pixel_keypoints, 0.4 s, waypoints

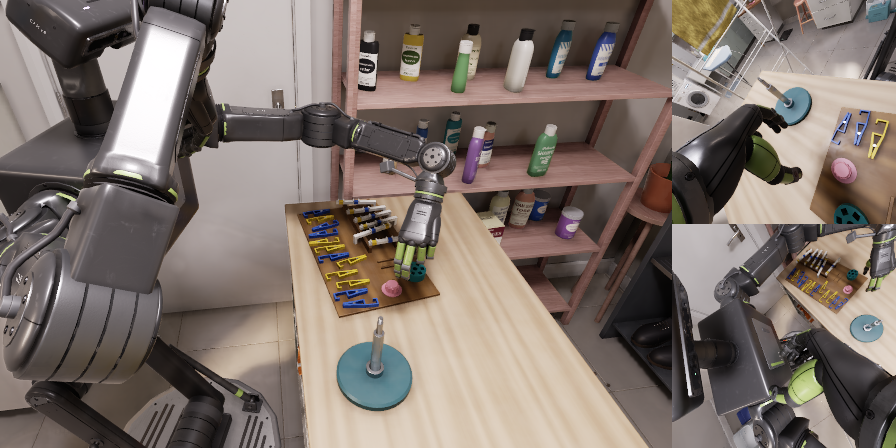R -252 -136 571, -83 38 42, 50 13 86, 49, tips 15 15 124, 21 79 125, 4 79 125, -12 80 122, -27 82 110. L 155 81 919, 1 81 59, 39 -54 74, 67, tips 15 -6 125, 23 -88 125, 6 -88 125, -10 -41 66, -21 -40 59. Base. Camera 759, 2 -81 -59

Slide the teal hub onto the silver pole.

R376278503288332499336360505t500500500i500500500m500500500r500500500l500500500 L586494668576534656583570656t501501500i500499500m500500500l499500499 B500500500
